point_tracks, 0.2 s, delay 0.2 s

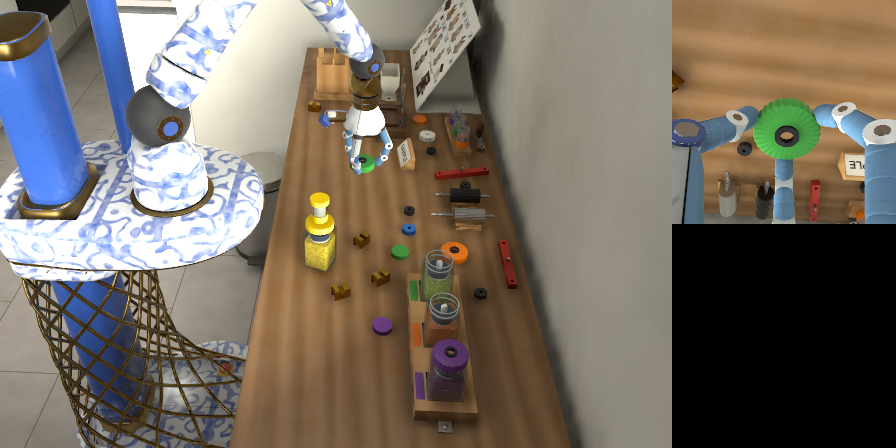R 63 -146 1494, -1 77 64, 39 -59 71, 53, tips 0 -33 147, 32 19 146, -29 17 146. Base. Camera 943, 1 -77 -63
0: (363.7, 115.1, 1.417)
1: (356.1, 168.5, 1.468)
2: (367.4, 152.3, 1.520)
3: (0.000, -0.033, 0.147)
4: (0.032, 0.019, 0.146)
5: (-0.029, 0.017, 0.146)
base: (0.000, 0.000, 0.000)

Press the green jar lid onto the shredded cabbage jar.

0: (384.2, 131.3, 1.334)
1: (376.6, 185.6, 1.389)
2: (385.6, 171.6, 1.431)
3: (0.000, -0.019, 0.142)
4: (0.015, 0.007, 0.140)
5: (-0.013, 0.008, 0.141)
